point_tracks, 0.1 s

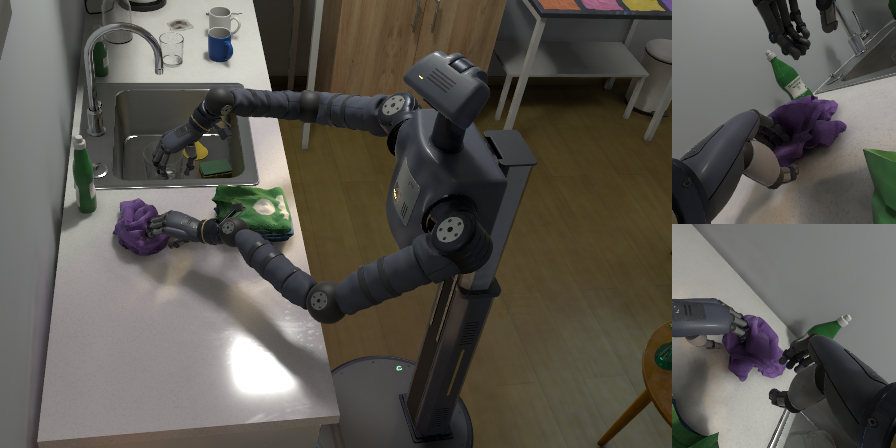R -412 -133 2027, -18 75 63, -88 15 -44, 41, tips 15 19 124, 21 75 125, 4 75 125, -13 75 122, -28 77 109. L -438 34 2004, -63 46 63, 73 64 25, 39, tips 15 -20 124, 21 -74 125, 4 -74 125, -13 -74 122, -27 -76 109. Base. Camera 1434, 11 -74 -66
0: (177.8, 132.9, 1.952)
1: (186.7, 169.9, 2.041)
2: (163.5, 172.9, 2.014)
3: (0.015, 0.019, 0.124)
4: (0.021, 0.075, 0.125)
5: (0.004, 0.075, 0.125)
6: (-0.013, 0.075, 0.122)
7: (-0.028, 0.077, 0.109)
10: (186.7, 214.2, 1.929)
11: (171.9, 243.7, 2.012)
12: (153.7, 229.0, 1.997)
13: (0.015, -0.020, 0.124)
14: (0.021, -0.074, 0.125)
15: (0.004, -0.074, 0.125)
16: (-0.013, -0.074, 0.122)
17: (-0.027, -0.076, 0.109)
base: (0.000, 0.000, 0.000)

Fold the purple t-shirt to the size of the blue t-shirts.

3: (0.015, 0.018, 0.124)
10: (186.8, 214.7, 1.929)
11: (171.4, 243.7, 2.012)
12: (154.3, 229.9, 1.998)
13: (0.015, -0.022, 0.124)
14: (0.021, -0.073, 0.125)
15: (0.004, -0.073, 0.125)
16: (-0.013, -0.070, 0.122)
17: (-0.027, -0.073, 0.109)
